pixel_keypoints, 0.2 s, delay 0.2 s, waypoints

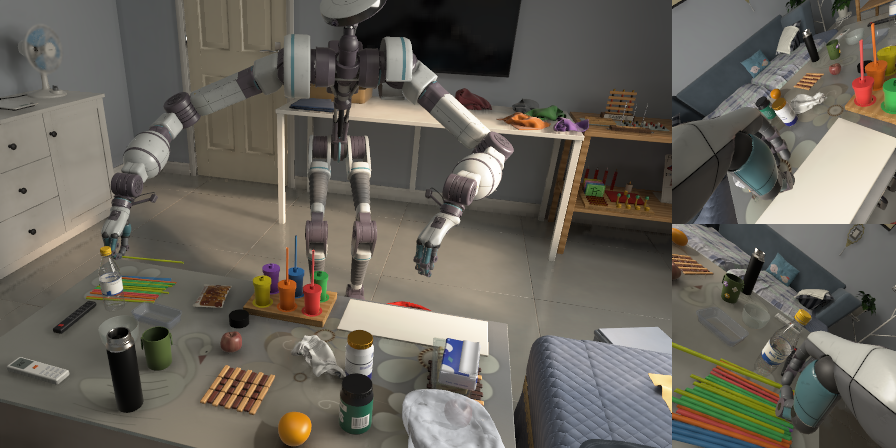R -736 113 1755, -4 94 34, -20 33 -92, 0, tips 24 47 133, 27 67 136, 9 55 83. L 275 129 1556, -3 91 41, 60 -31 74, 21, tips 21 -37 153, 30 -79 155, 6 -79 155. Camera 967, 3 -91 -41

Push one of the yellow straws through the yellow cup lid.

R281499500287545503282551498t500502498i500498499m500500500 L594509500594558502585567498t500500500i500500500m500500500
